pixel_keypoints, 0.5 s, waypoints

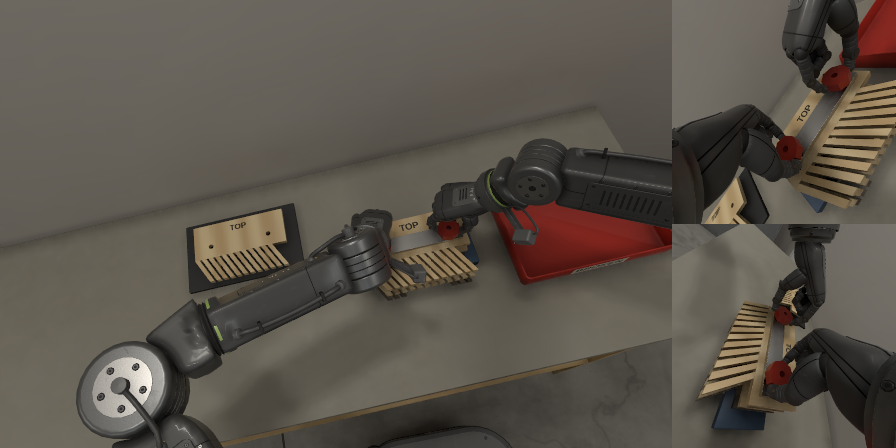R 195 8 746, 12 43 90, -98 -9 17, 18, tips 13 19 104, 12 60 105, 5 37 53, -9 36 47, -18 35 43. L 78 36 749, 12 43 90, -16 90 -41, 18, tips 14 -19 104, 12 -61 105, 5 -37 52, -9 -36 47, -18 -35 43. Base. Camera 814, -11 -43 -90

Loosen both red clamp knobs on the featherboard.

R620455500616500506605510494t500502500i501498500m500500500r500500500l501499501 L542483500548537504540521496t501490498i502512498m500500501r500501500l500500500 B500500500
